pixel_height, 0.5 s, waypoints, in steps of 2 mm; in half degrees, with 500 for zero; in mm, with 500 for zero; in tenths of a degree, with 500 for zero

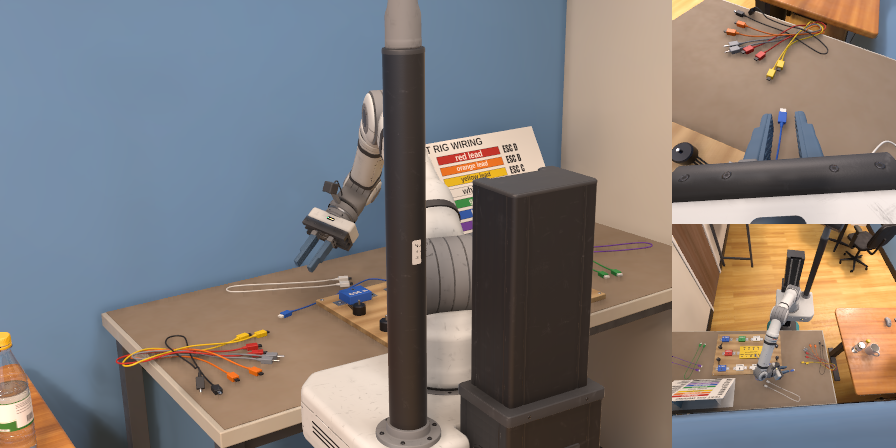R -86 650 1844, -56 57 -60, -80 -20 56, 24. Base. Camera 1576, -1 29 96, 100 3 0

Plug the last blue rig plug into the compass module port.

R296291433481514486500
